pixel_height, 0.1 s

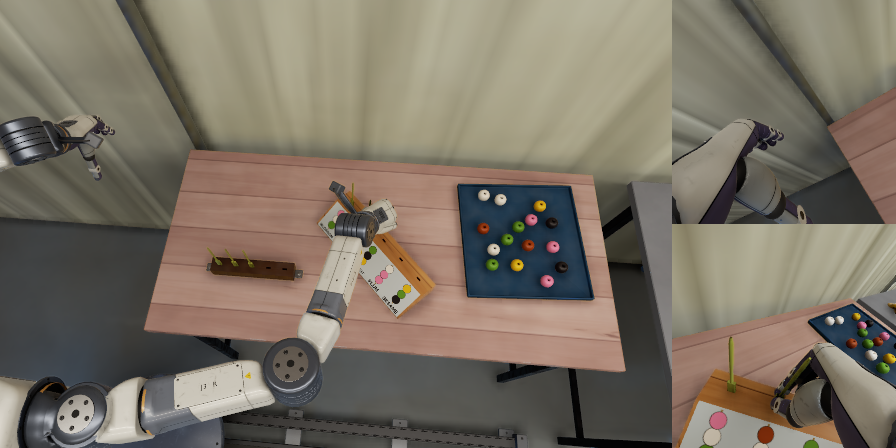R 69 1059 495, -19 95 25, 85 3 52, 0, tips 15 36 125, 17 51 125, 6 44 68, -10 42 60, -22 41 55. L -538 845 559, 0 100 0, 0 0 -100, 96, tips 15 12 123, 21 -106 124, 4 -106 125, -13 -107 122, -28 -104 102. Base. Camera 1151, -2 91 41, 100 2 0

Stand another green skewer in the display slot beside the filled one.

R369217082t501508498i500497499m500500500r500500500l500500500 L102151306 B500500500
